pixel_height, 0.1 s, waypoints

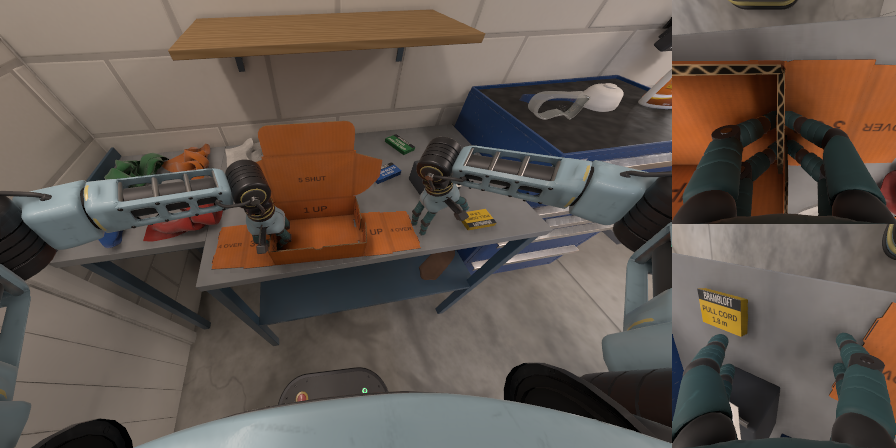R 285 474 401, 38 91 14, -85 40 -34, 112, tips 19 -66 131, 19 63 133, -19 65 131, -19 -65 131. L -162 495 336, -1 99 14, -100 0 -10, 0, tips 19 4 129, 19 -8 129, -19 -4 130, -19 8 130. Base. Head -6 52. Camera 514, 0 79 61, 100 0 0

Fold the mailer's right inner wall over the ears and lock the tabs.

R436214037500500500500t500500500i500503499m500500500r500500500 L275240010502500501500t500478486i500534476m500534474r500465475 B500500500 E503496
